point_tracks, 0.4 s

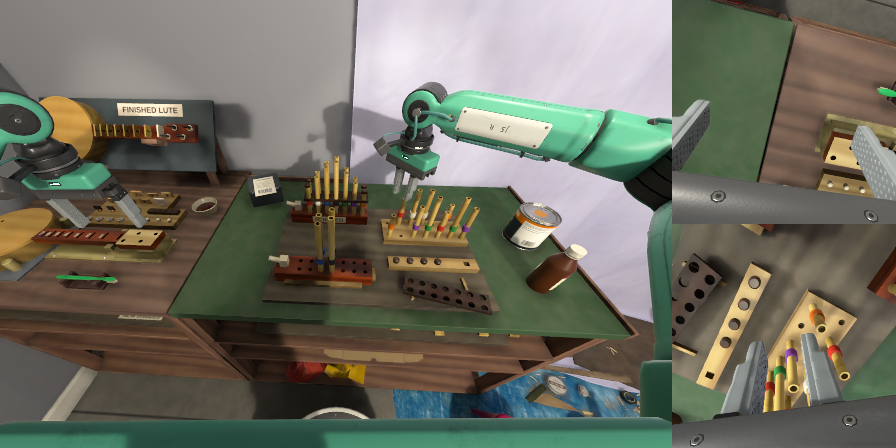R 173 -83 589, 0 71 70, -59 -57 57, 27. L -468 -7 469, 0 72 70, -100 0 0, 110. Base. Camera 1523, 0 -72 -70
0: (412.9, 147.4, 0.505)
1: (408.7, 195.6, 0.576)
2: (395.0, 186.8, 0.603)
10: (59.6, 168.3, 0.386)
11: (77.2, 219.7, 0.469)
12: (140.2, 219.5, 0.470)
base: (0.000, 0.000, 0.000)

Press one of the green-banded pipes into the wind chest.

0: (444.1, 146.9, 0.545)
1: (436.3, 192.2, 0.615)
2: (422.9, 183.8, 0.643)
10: (59.7, 168.3, 0.385)
11: (77.2, 219.7, 0.469)
12: (140.3, 219.5, 0.469)
